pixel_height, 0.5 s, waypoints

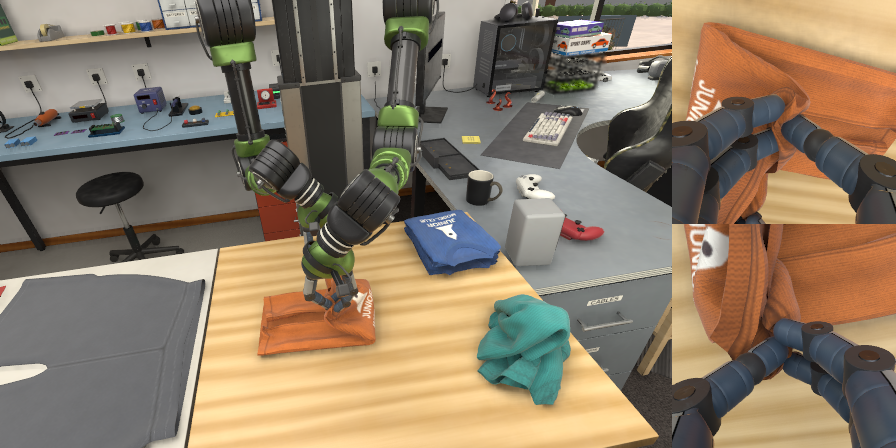R -55 523 661, 7 99 -12, -100 6 -1, 0, tips 0 -6 145, 12 3 148, -12 6 147. L -46 525 535, -3 99 12, -97 0 -24, 0, tips 0 7 145, 12 -8 146, -12 -6 147. Base. Camera 632, -4 55 84, 100 7 0

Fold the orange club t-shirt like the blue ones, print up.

R308271082500496498500t500526484i500478487m500480490 L309315079500504500500t500475485i500520490m500522488 B500500500
